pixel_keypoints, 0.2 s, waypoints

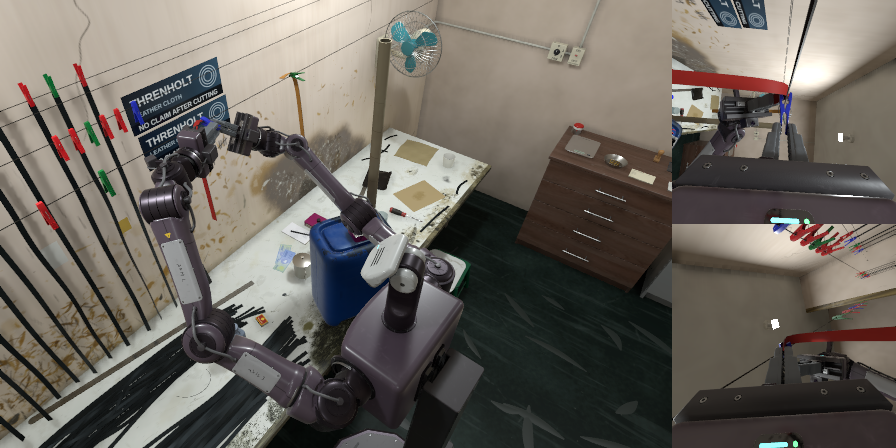R -311 -258 1122, -55 -9 -83, -27 96 8, 2. L -299 -228 1052, 21 -68 71, 1 -72 -69, 10. Base. Camera 1706, 1 -72 -69

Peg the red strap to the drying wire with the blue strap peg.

R413368500381347500379355500 L354400501376352503377364499
